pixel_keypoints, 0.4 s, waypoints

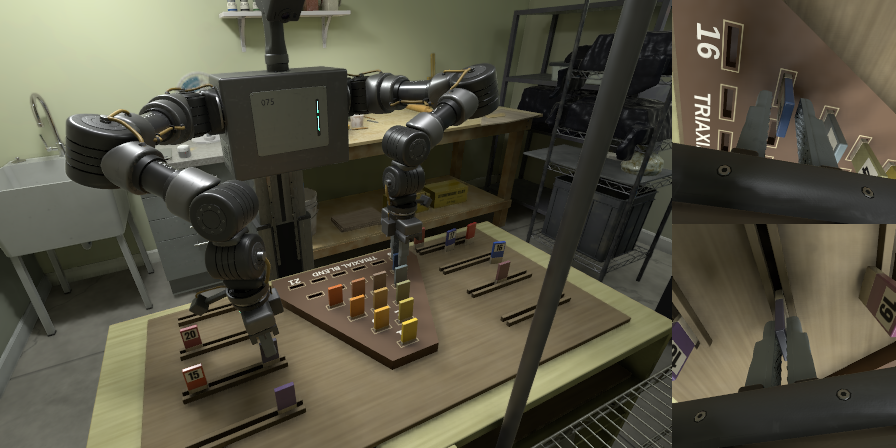R -126 229 659, 14 85 50, -40 -41 82, 7. L 159 84 895, 3 89 46, 40 41 -82, 22. Base. Camera 571, -4 -89 -46

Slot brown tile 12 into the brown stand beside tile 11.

R416561468436645474432635468 L570466478572537480563525481 B500500500
